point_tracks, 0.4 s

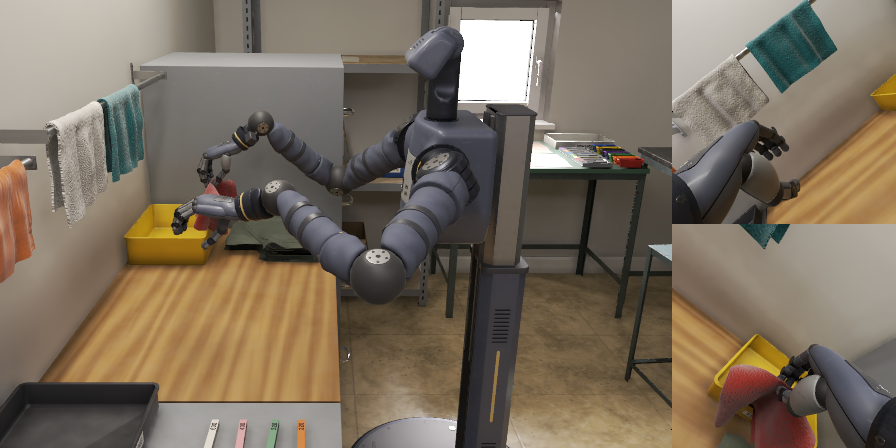R -351 -116 1880, -20 93 31, -98 -17 -13, 3, tips 14 44 121, 20 62 126, 3 62 126, -13 58 123, -28 57 109. L -301 24 1403, -56 73 39, 80 60 2, 44, tips 15 -17 124, 21 -76 125, 4 -77 126, -13 -77 122, -28 -79 109. Base. Camera 731, 1 -94 -33
0: (218.2, 142.0, 1.842)
1: (216.1, 183.3, 1.881)
2: (207.9, 181.8, 1.878)
3: (0.014, 0.044, 0.121)
4: (0.020, 0.062, 0.126)
5: (0.003, 0.062, 0.126)
6: (-0.013, 0.058, 0.123)
7: (-0.028, 0.057, 0.109)
10: (221.4, 191.8, 1.356)
11: (205.9, 243.1, 1.403)
12: (181.7, 225.2, 1.402)
13: (0.015, -0.017, 0.124)
14: (0.021, -0.076, 0.125)
15: (0.004, -0.077, 0.126)
16: (-0.013, -0.077, 0.122)
17: (-0.028, -0.079, 0.109)
base: (0.000, 0.000, 0.000)

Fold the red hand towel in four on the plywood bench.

0: (221.9, 143.0, 1.888)
1: (220.1, 183.2, 1.928)
2: (213.2, 182.1, 1.926)
3: (0.019, 0.068, 0.109)
4: (0.020, 0.042, 0.118)
5: (0.004, 0.051, 0.121)
6: (-0.012, 0.056, 0.121)
7: (-0.028, 0.056, 0.109)
10: (221.4, 191.7, 1.356)
11: (205.9, 243.0, 1.403)
12: (181.8, 225.2, 1.402)
13: (0.015, -0.018, 0.124)
15: (0.004, -0.077, 0.125)
